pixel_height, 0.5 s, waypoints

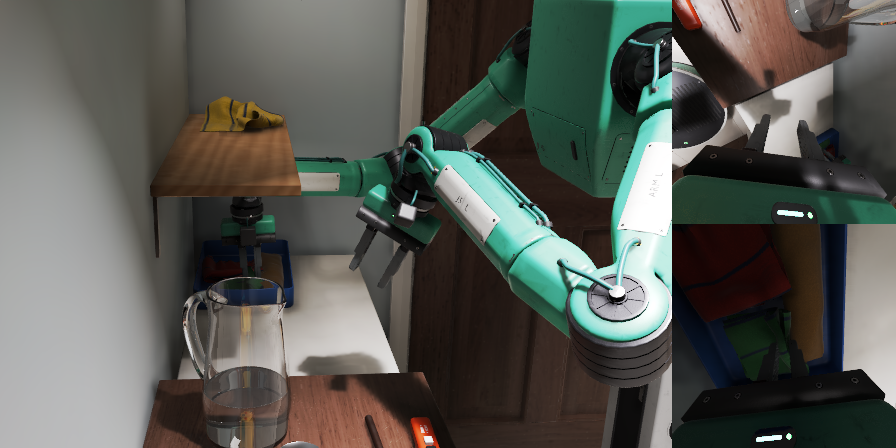R -166 567 1467, 6 100 1, 99 -6 10, 16. L 62 396 1045, -39 91 17, -84 -42 33, 40. Base. Camera 618, 1 30 96, 100 -2 0

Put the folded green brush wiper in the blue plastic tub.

R251272051500500502498 B500500500
